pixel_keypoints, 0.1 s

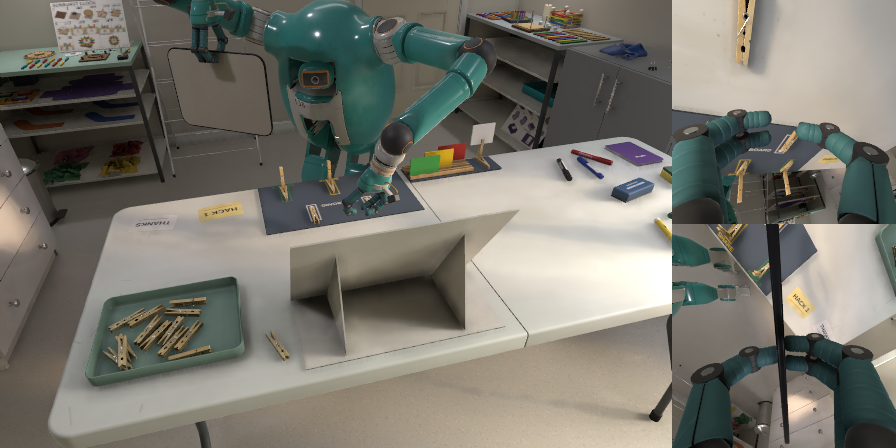R -312 -414 1142, 3 82 57, -37 53 -76, 1, tips 0 -11 129, 12 7 130, -12 7 131. L 58 -28 1146, -33 69 64, -80 16 -58, 24, tips 0 21 130, 12 -20 130, -12 -20 130. Base. Camera 1451, -3 -82 -57

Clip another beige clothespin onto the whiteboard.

R369181500379256497377258502t500516490i500485490m500482486 L546445487532505489544502480t500500500i500500500m500500500 B500500500
